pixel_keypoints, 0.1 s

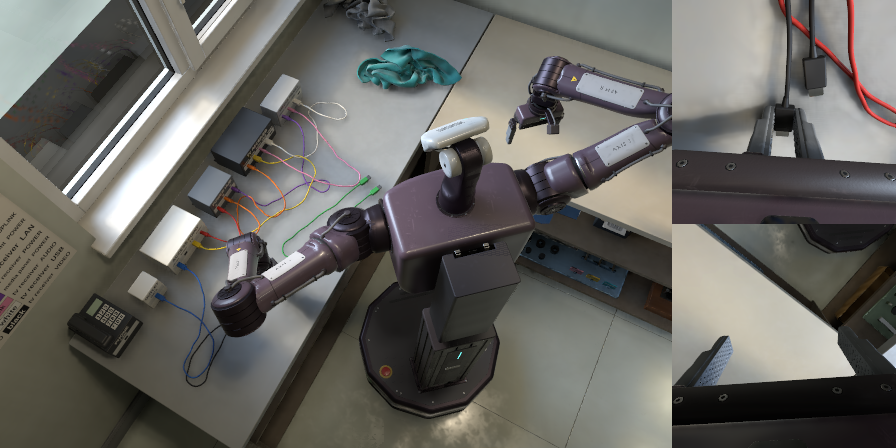R 541 -250 1539, 8 43 90, -97 23 -2, 110. L -195 178 1645, 8 42 90, -64 -67 37, 19. Base. Camera 1561, -8 -42 -90

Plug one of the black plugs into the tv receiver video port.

R702326500714357500669373500 L433550506438569503443574508 B500500500
